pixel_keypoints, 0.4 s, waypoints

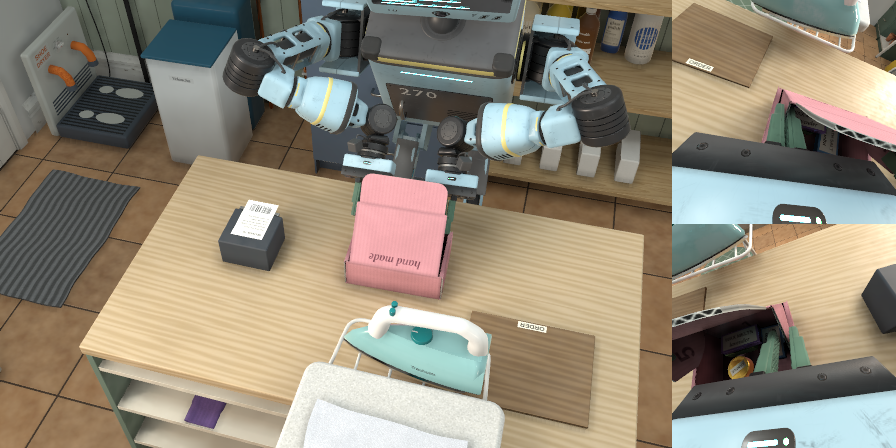R 55 -28 1710, -19 98 -5, -95 -17 28, 16. L 234 10 1655, -15 99 -8, -98 -14 10, 2. Base. Camera 1363, -4 -68 -73

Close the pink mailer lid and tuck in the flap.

R522358490521440494506436496 L615427500603507501611508502 B500500500
